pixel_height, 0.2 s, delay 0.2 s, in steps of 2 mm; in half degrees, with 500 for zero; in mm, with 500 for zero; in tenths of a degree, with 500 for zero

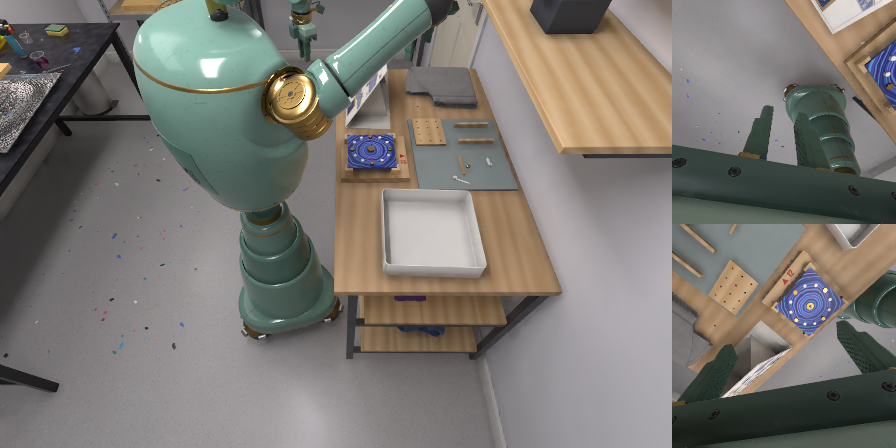R 233 549 1024, 0 100 1, -59 1 -81, 110. L -123 691 1239, -1 100 -1, 53 0 -85, 25. Base. Camera 1797, -1 82 58, 100 2 0

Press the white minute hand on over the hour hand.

R417046624 L304055553 B502488522
